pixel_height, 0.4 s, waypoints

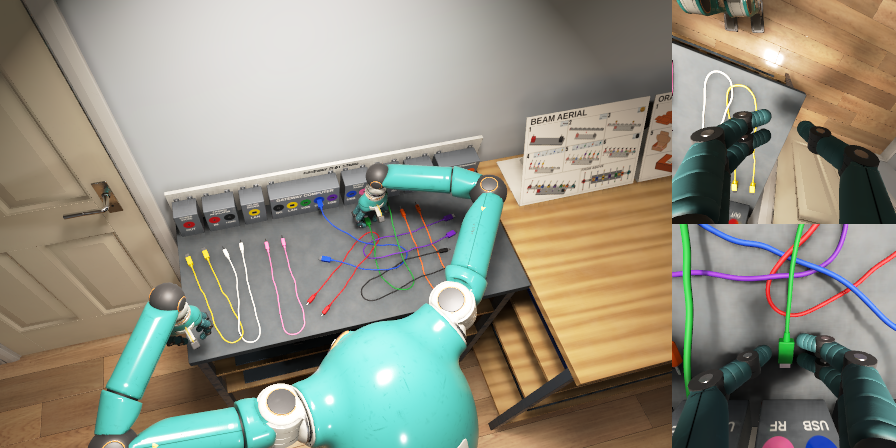R 132 1367 862, -4 100 1, -94 -4 -33, 25, tips 0 -22 145, 12 21 146, -12 21 146. L -335 1237 430, 0 100 1, -85 1 -53, 27, tips 0 23 146, 12 -21 147, -12 -21 147. Base. Camera 1384, 2 85 53, 100 -2 0

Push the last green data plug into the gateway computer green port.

R368219014500500500490t500504500i500495500m500490500 L192335147500500500501t500501500i500500500m500500500 B500500500
